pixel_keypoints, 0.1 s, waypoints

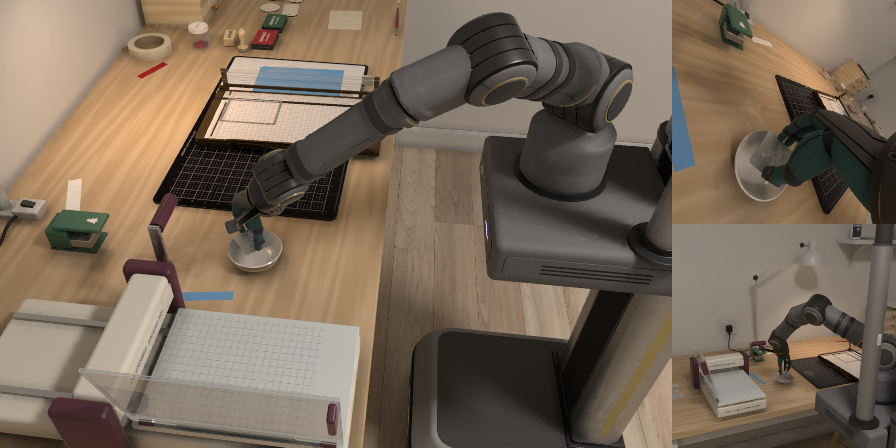R -143 19 1026, -1 74 67, -52 -58 63, 41, tips 13 13 104, 18 65 105, 3 68 105. Camera 770, 0 -73 -68

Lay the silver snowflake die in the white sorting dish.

R409438507421533511409510502t501505500i500497500m500498499
